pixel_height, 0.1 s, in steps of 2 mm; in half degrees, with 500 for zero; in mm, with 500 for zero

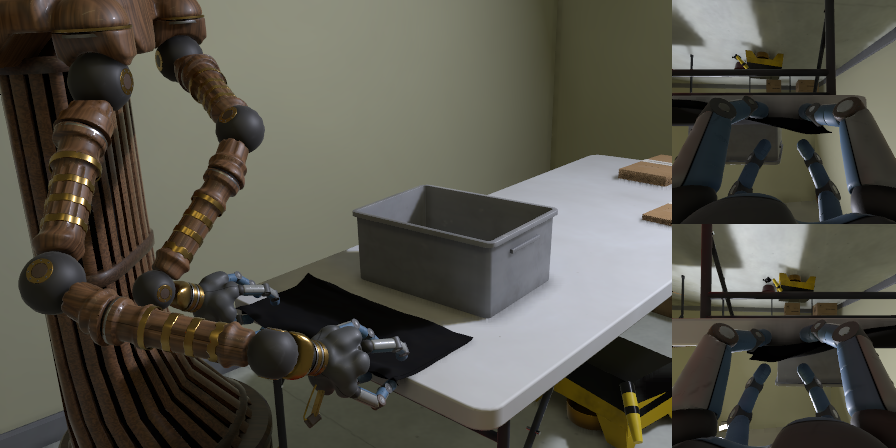R 51 669 1156, 64 46 61, -25 -63 74, 62, tips 0 -38 179, 44 0 179, 0 43 179, -44 0 179. L -208 670 1428, 64 47 61, -73 62 28, 65, tips 0 42 179, 43 0 179, 0 -43 179, -43 0 179. Camera 1424, -2 32 95, 100 5 0

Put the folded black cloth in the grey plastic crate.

R381365377500500500491t500506500i495500500m500495500r505500500 L257309377500500500491t500495500i495500500m500505500r505500500
